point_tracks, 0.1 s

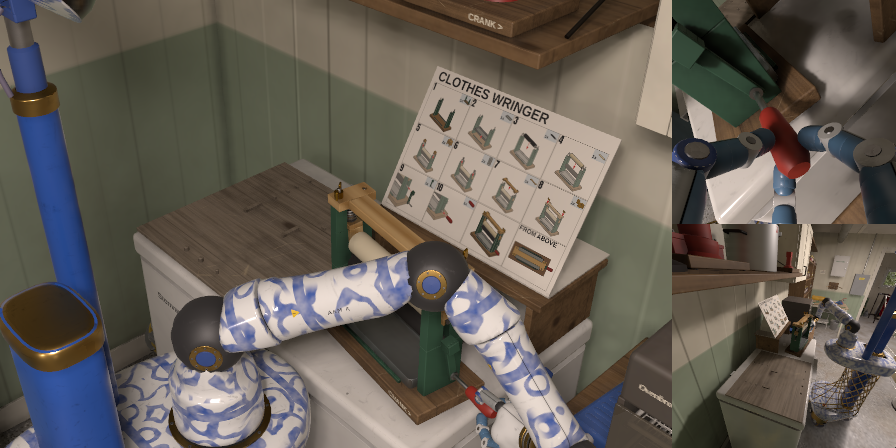R 251 304 1430, -31 -11 94, 59 76 28, 22, tips 0 -17 146, 18 11 146, -17 10 146. Base. Camera 1121, -1 -83 -56
0: (523.8, 430.7, 1.317)
1: (479.6, 397.4, 1.424)
2: (493.2, 415.1, 1.436)
3: (0.000, -0.017, 0.146)
4: (0.018, 0.011, 0.146)
5: (-0.017, 0.010, 0.146)
base: (0.000, 0.000, 0.000)

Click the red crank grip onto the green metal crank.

0: (521.2, 427.8, 1.322)
1: (479.7, 398.1, 1.431)
2: (488.5, 409.4, 1.439)
3: (0.000, -0.015, 0.145)
4: (0.007, 0.008, 0.142)
5: (-0.006, 0.008, 0.142)
